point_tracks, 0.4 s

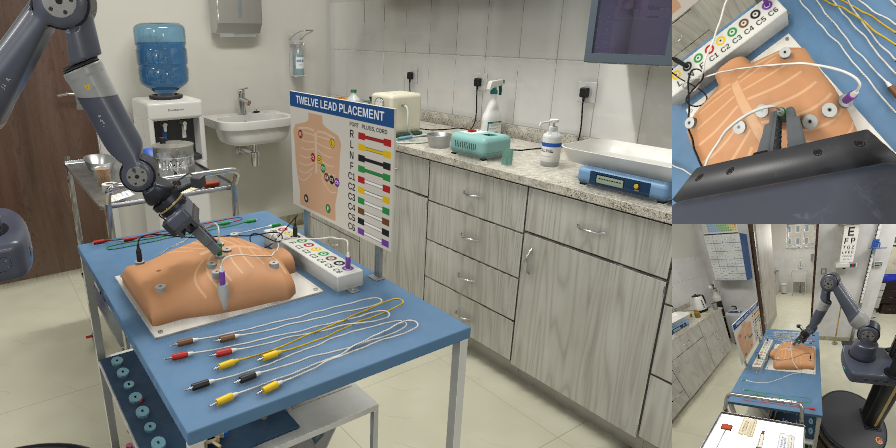R -265 50 1251, 61 70 37, 20 31 -93, 10. Base. Camera 563, -1 -95 -32
0: (174.5, 206.9, 1.206)
1: (213.8, 243.4, 1.265)
2: (213.8, 248.3, 1.237)
base: (0.000, 0.000, 0.000)

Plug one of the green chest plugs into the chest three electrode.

0: (174.4, 206.5, 1.206)
1: (213.5, 242.2, 1.269)
2: (213.7, 248.8, 1.231)
